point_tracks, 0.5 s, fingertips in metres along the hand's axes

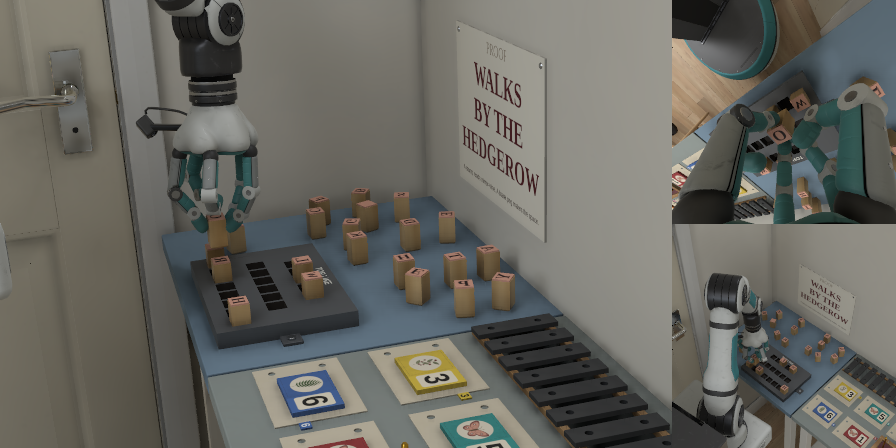R -146 -5 1420, 3 97 23, 96 -10 25, 17, tips 0 -22 146, 26 -9 108, 7 11 147, -7 11 147, -26 -8 108. Camera 559, -6 -94 -34
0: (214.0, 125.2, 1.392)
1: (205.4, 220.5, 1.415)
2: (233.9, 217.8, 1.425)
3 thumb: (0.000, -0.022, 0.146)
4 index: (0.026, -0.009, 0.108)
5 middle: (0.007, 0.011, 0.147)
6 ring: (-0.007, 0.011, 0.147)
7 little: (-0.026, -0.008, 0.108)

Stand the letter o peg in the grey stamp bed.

0: (213.6, 132.3, 1.396)
1: (210.6, 226.7, 1.421)
2: (227.5, 225.2, 1.426)
3 thumb: (0.000, -0.013, 0.141)
5 middle: (0.005, 0.006, 0.143)
6 ring: (-0.004, 0.003, 0.142)
7 little: (-0.026, -0.008, 0.109)
